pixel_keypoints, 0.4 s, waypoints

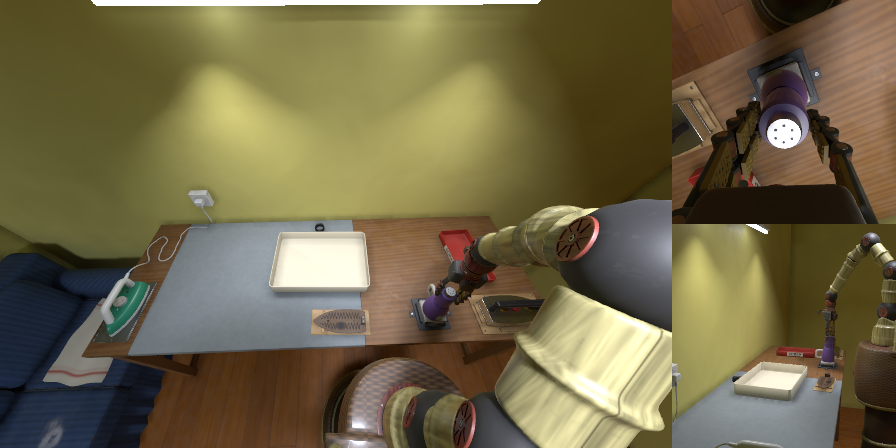R 398 249 795, 0 64 77, -95 -23 19, 54. Base. Camera 969, 0 -64 -76

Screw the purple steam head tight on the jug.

R625581502623609499598598504 B500500500
